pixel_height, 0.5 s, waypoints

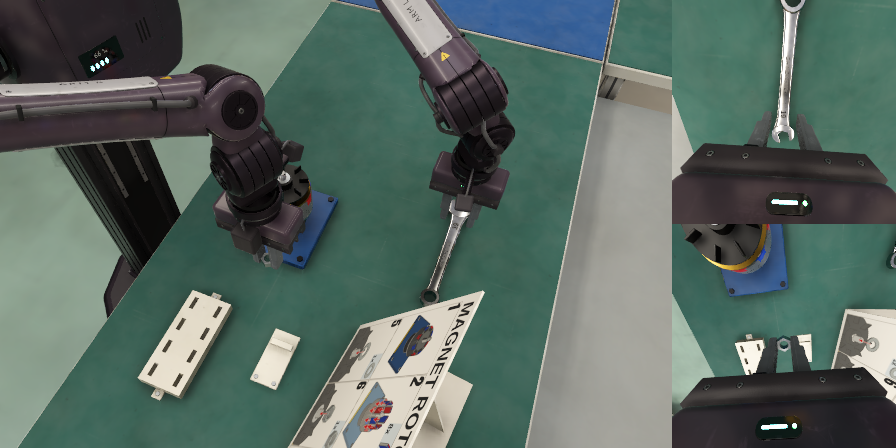R -108 675 411, 0 100 0, 91 0 -41, 18. L 201 758 542, 0 100 0, -92 0 40, 35. Base. Camera 812, -1 82 57, 100 1 0

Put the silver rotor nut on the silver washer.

R278171169501415501496 L457214053500500500500 B500499500
